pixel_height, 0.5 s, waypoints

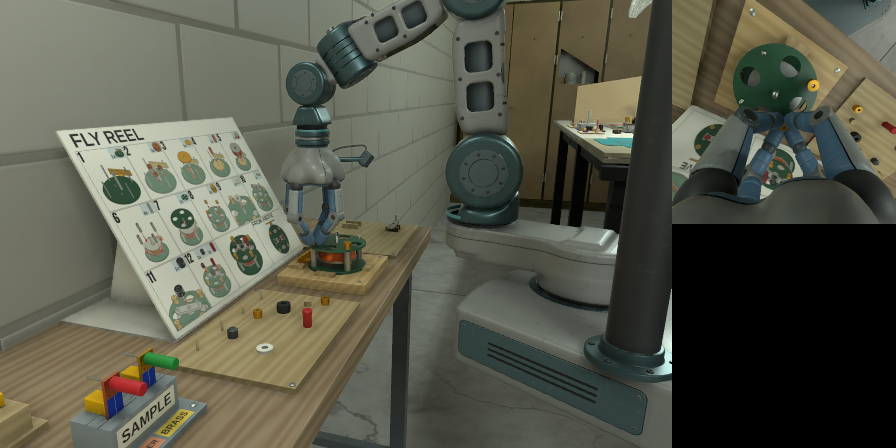R -42 241 865, 0 100 0, -57 0 -82, 8, tips 0 -13 157, 13 0 157, 0 14 157, -14 0 157. Base. Camera 317, 0 25 97, 100 1 0

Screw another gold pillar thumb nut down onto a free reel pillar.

R312234076500628500492t500506496i489500494m500489494r511500494 B500500500
